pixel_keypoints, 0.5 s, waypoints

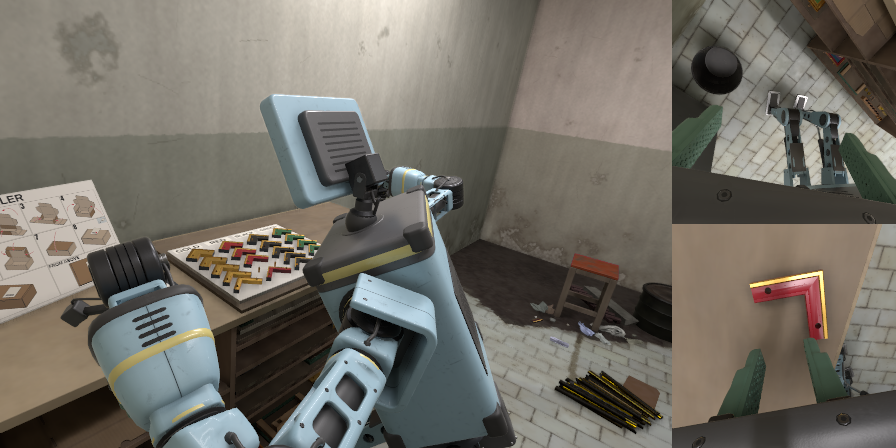R 152 17 1615, -11 93 34, 94 21 -27, 37. L -267 228 597, -6 82 57, 21 -55 81, 110. Base. Camera 1486, 11 -94 -34

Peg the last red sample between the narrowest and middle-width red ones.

R551466509540505510554509508 L308642500 B500500500
